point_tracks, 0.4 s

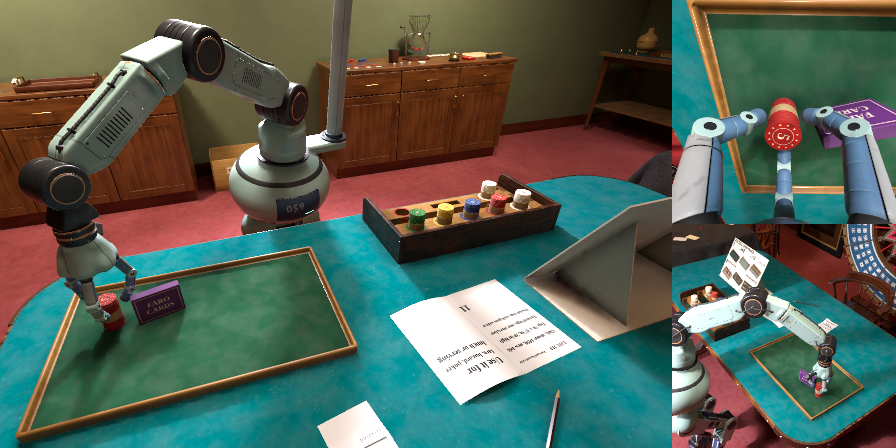R -437 152 726, 1 86 51, 98 9 -18, 47, tips 0 -31 146, 27 16 146, -27 16 146. Base. Camera 558, -2 -86 -51
0: (83.9, 251.3, 0.664)
1: (90.8, 300.6, 0.732)
2: (121.3, 305.2, 0.720)
3: (0.000, -0.031, 0.146)
4: (0.027, 0.016, 0.146)
5: (-0.027, 0.016, 0.146)
base: (0.000, 0.000, 0.000)

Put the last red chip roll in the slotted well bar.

0: (83.9, 251.3, 0.664)
1: (93.1, 301.0, 0.731)
2: (119.0, 304.9, 0.721)
3: (0.000, -0.027, 0.146)
4: (0.021, 0.013, 0.146)
5: (-0.022, 0.013, 0.146)
